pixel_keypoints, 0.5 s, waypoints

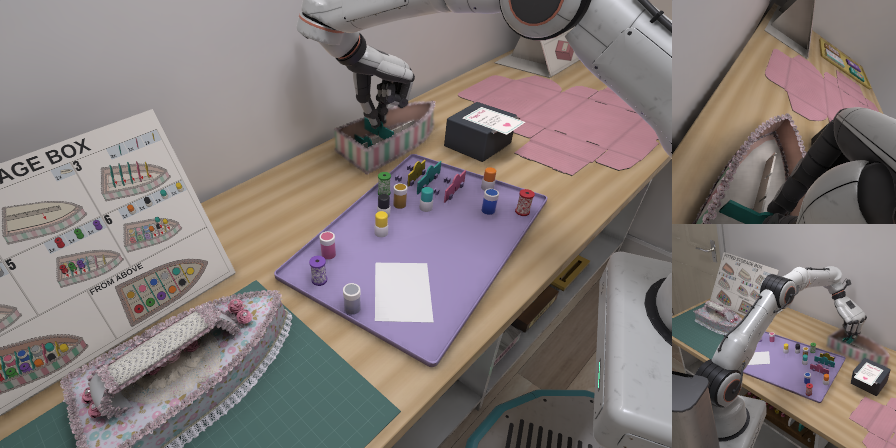R 103 -244 1054, 9 74 66, 85 -41 34, 0, tips 22 53 177, 24 71 178, 9 64 89, -15 61 80, -31 59 73. Base. Camera 570, -5 -77 -64

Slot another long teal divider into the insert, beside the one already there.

R542282515t503516495i501495497m500500500r500501500l501500500 B500500500
